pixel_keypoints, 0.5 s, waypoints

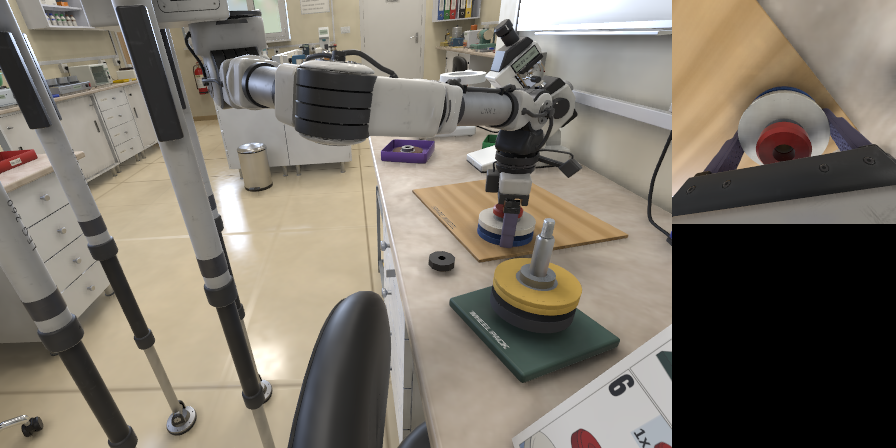R 332 6 693, 8 88 47, -35 47 -81, 99. Base. Camera 1140, -8 -88 -47

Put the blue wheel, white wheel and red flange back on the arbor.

R682363446671442448674477453
